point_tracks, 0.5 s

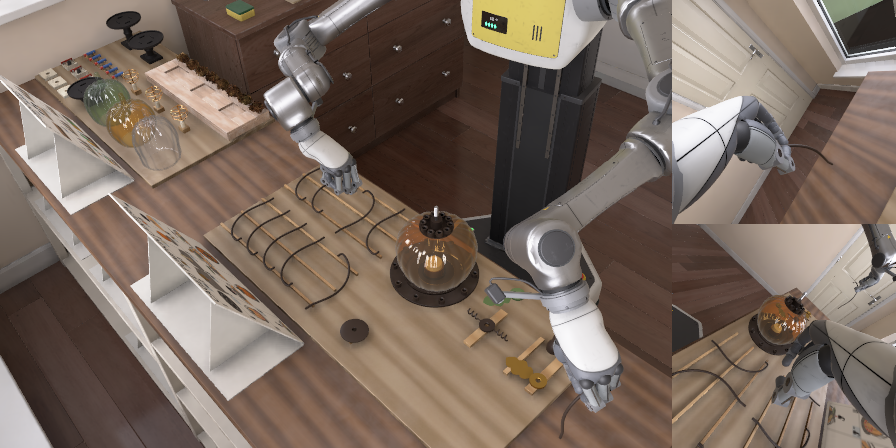R 11 -75 1462, 10 72 69, 77 38 -51, 8, tips 17 33 123, 18 68 124, 7 47 80, -11 43 71. L 359 246 956, 29 71 64, -25 -59 77, 0, tips 18 -43 122, 19 -59 124, 7 -47 74, -11 -38 68. Base. Camera 1903, -10 -72 -69
0: (334.3, 145.4, 1.379)
1: (335.0, 186.6, 1.469)
2: (344.8, 191.1, 1.455)
3: (0.017, 0.033, 0.123)
4: (0.018, 0.068, 0.124)
5: (0.007, 0.047, 0.080)
6: (-0.011, 0.043, 0.071)
10: (579.4, 344.3, 0.879)
11: (580.2, 388.2, 0.963)
12: (587.7, 399.1, 0.948)
13: (0.018, -0.043, 0.122)
14: (0.019, -0.059, 0.124)
15: (0.007, -0.047, 0.074)
16: (-0.011, -0.038, 0.068)
base: (0.000, 0.000, 0.000)

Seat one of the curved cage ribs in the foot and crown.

0: (357.1, 133.0, 1.317)
1: (356.4, 177.6, 1.405)
2: (366.9, 180.6, 1.395)
3: (0.017, 0.035, 0.122)
4: (0.019, 0.067, 0.123)
6: (-0.011, 0.043, 0.072)
10: (579.1, 343.9, 0.879)
11: (580.0, 387.8, 0.963)
12: (587.4, 398.7, 0.948)
13: (0.019, -0.053, 0.118)
14: (0.021, -0.049, 0.119)
16: (-0.011, -0.038, 0.067)
